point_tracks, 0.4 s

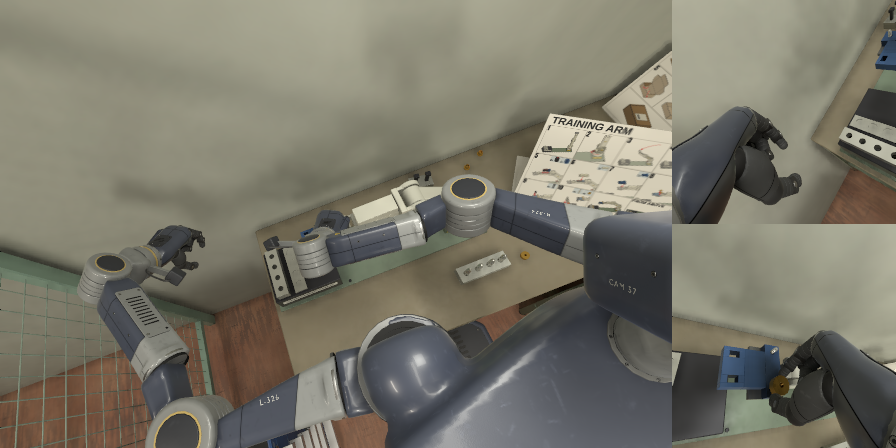R -16 33 845, 12 39 91, 13 -92 37, 13, tips 14 27 124, 15 65 126, 7 45 63, -10 43 55, -22 42 51. L -331 72 786, 13 39 91, -17 91 -37, 21, tips 15 -22 124, 15 -72 125, 6 -43 74, -10 -40 66, -22 -39 60. Base. Camera 1065, -13 -39 -91
0: (321.3, 217.0, 0.736)
1: (328.0, 241.8, 0.839)
2: (329.8, 229.8, 0.851)
3: (0.014, 0.027, 0.124)
4: (0.015, 0.065, 0.126)
5: (0.007, 0.045, 0.063)
6: (-0.010, 0.043, 0.055)
7: (-0.022, 0.042, 0.051)
10: (166.5, 235.0, 0.677)
11: (193.7, 261.2, 0.779)
12: (199.3, 245.0, 0.794)
13: (0.015, -0.022, 0.124)
14: (0.015, -0.072, 0.125)
15: (0.006, -0.043, 0.074)
16: (-0.010, -0.040, 0.066)
17: (-0.022, -0.039, 0.060)
base: (0.000, 0.000, 0.000)

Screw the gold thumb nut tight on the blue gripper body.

0: (321.3, 217.0, 0.736)
1: (331.7, 242.4, 0.837)
2: (326.2, 229.9, 0.853)
3: (0.014, 0.023, 0.124)
4: (0.015, 0.067, 0.125)
6: (-0.010, 0.043, 0.056)
7: (-0.021, 0.041, 0.051)
10: (166.7, 234.9, 0.677)
11: (193.8, 261.2, 0.778)
12: (199.5, 244.8, 0.794)
17: (-0.021, -0.039, 0.059)
